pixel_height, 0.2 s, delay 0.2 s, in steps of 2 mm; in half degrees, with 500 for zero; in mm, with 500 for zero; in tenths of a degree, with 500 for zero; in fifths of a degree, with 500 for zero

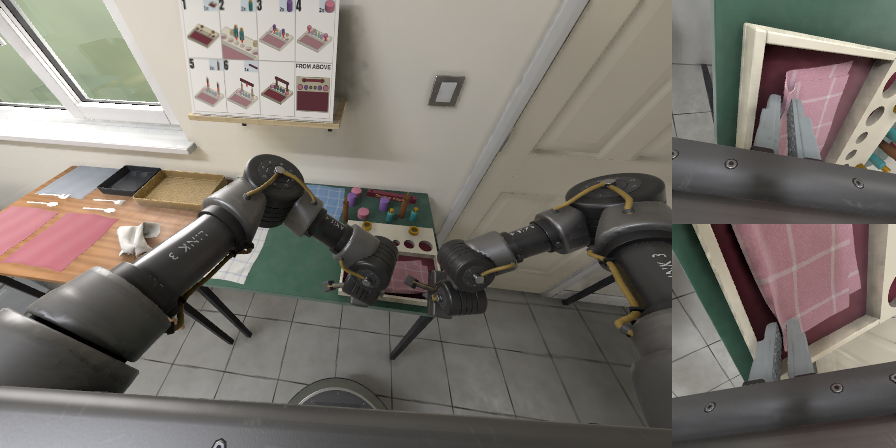R 271 632 288, 7 89 46, 13 -46 88, 8. L 74 632 317, 7 89 45, 14 -46 88, 9. Base. Head 3 49. Camera 1446, 0 75 66, 100 0 0

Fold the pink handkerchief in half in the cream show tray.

R427289408500500500516 L359280408500500500513 B500500500
